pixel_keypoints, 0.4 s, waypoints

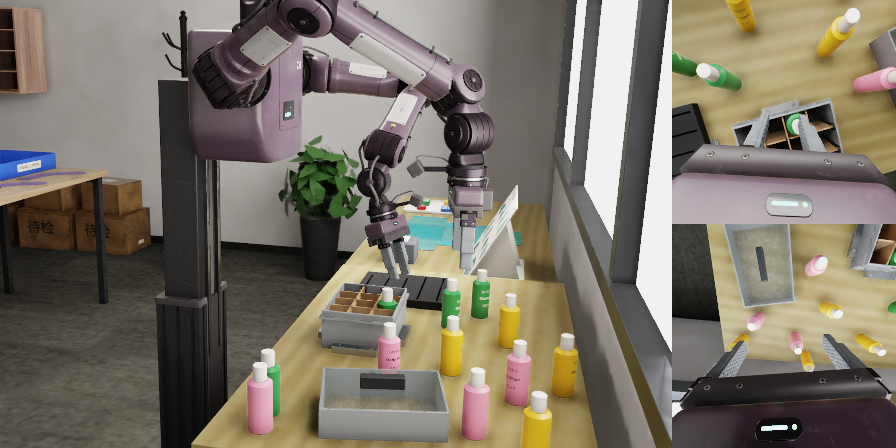R 219 49 1268, -2 97 23, 5 -23 97, 110. L 141 106 1623, 27 96 3, -55 18 -81, 42. Base. Camera 624, 2 -97 -23

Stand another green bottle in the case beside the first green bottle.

R628440501628555501620527501 L600489545610568546619558546 B500500500
